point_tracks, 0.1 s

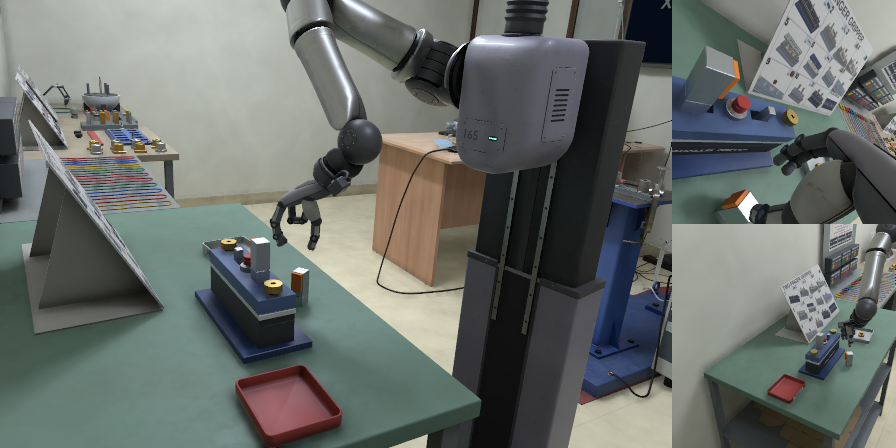R -67 29 916, -5 95 30, -94 -15 32, 41, tips 12 13 105, 20 66 105, 5 66 106, -9 34 55. Base. Camera 436, 5 -95 -31
0: (297.4, 170.4, 0.879)
1: (312.0, 243.1, 0.906)
2: (279.3, 237.4, 0.925)
3: (0.012, 0.013, 0.105)
4: (0.020, 0.066, 0.105)
5: (0.005, 0.066, 0.106)
6: (-0.009, 0.034, 0.055)
base: (0.000, 0.000, 0.000)

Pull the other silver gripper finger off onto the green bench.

0: (282.7, 145.1, 0.822)
1: (300.1, 221.3, 0.861)
2: (261.6, 219.7, 0.858)
3: (0.013, 0.013, 0.105)
4: (0.020, 0.065, 0.105)
